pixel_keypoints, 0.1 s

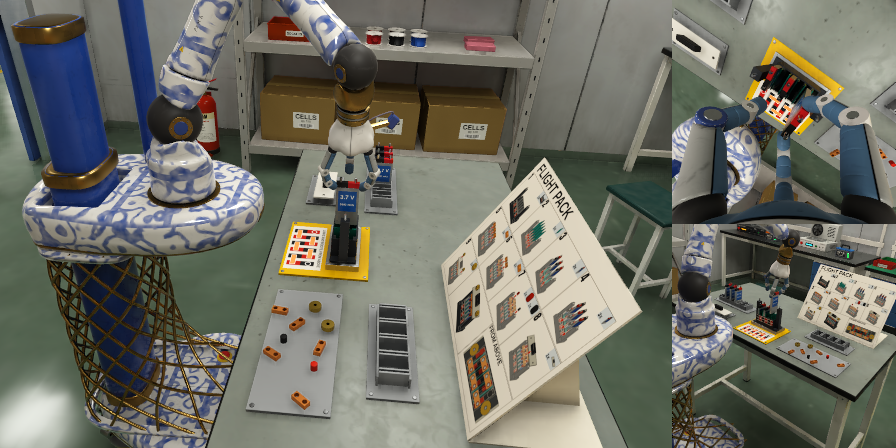R 26 -93 1045, -3 68 73, -6 73 -68, 48, tips 0 -31 147, 28 16 147, -29 16 147. Base. Camera 658, 4 -85 -53

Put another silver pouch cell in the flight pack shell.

R515364504512423499511449509t500500500i480497493m521496493 B500500500
